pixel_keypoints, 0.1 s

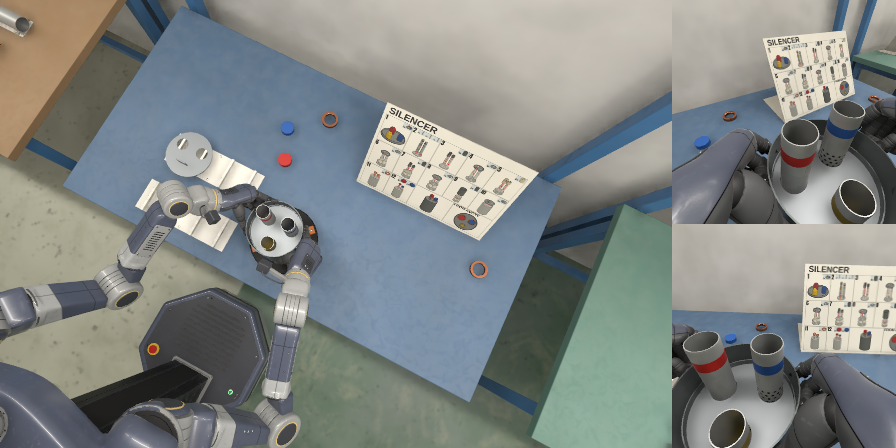R -117 51 1084, -43 -21 88, 68 -72 16, 69, tips 8 -10 123, 14 104 124, 7 44 66, -10 41 60, -21 41 54. L -195 -19 1100, 42 55 72, -67 73 -17, 70, tips 7 11 123, 12 -104 124, 7 -45 64, -10 -43 57, -21 -41 52. Base. Camera 1260, 1 -18 -98

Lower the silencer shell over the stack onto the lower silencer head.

R474549503444549502467512503t500499499i500502499m500500500r500500500l501500501 L398446502411507501438468503t500502499i500498499m500500501r500500501l500501501 B500500500
